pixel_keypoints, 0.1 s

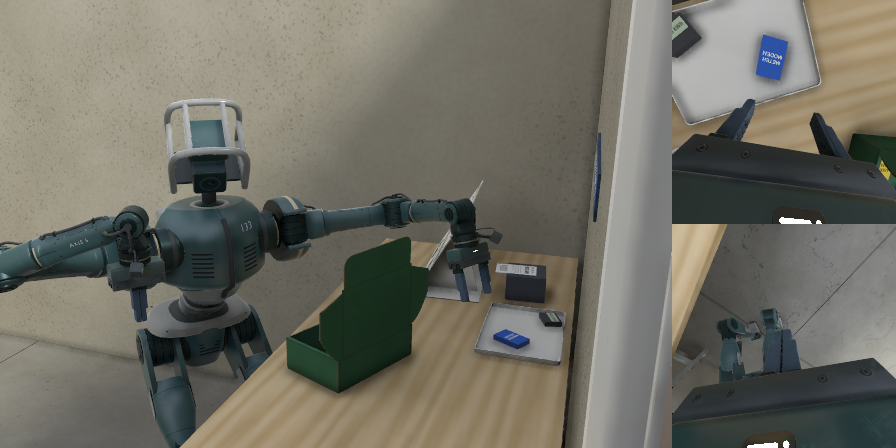R -422 197 1453, 1 96 28, -86 15 -49, 0. L 353 174 1696, 20 98 3, -76 18 -62, 78. Base. Camera 768, -1 -96 -28

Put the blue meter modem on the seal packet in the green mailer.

R300556500312632501299636499 L652545491648622491673608490 B500500500
